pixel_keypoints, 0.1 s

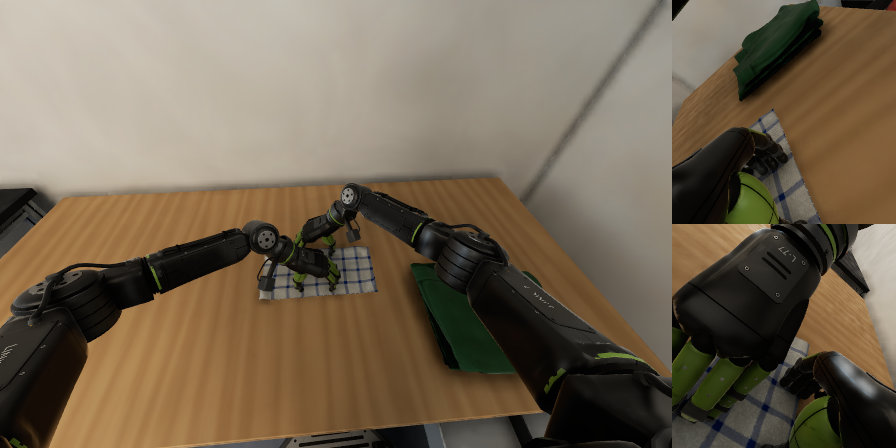R -56 86 747, -2 70 72, -100 4 -7, 65, tips 15 7 125, 21 87 125, 4 87 125, -12 87 121, -27 89 109. L -52 167 673, 2 70 71, -100 7 -4, 65, tips 15 -7 124, 21 -87 125, 4 -87 125, -13 -87 121, -27 -89 109. Base. Head -6 46. Camera 1418, 0 -69 -72

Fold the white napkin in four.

R478502505495542505464544504t500499500i500500500m500500500r500500500l500501500 L477554504462595504497592505t500501500i500501500m500500500r500500500l500500500 E501500
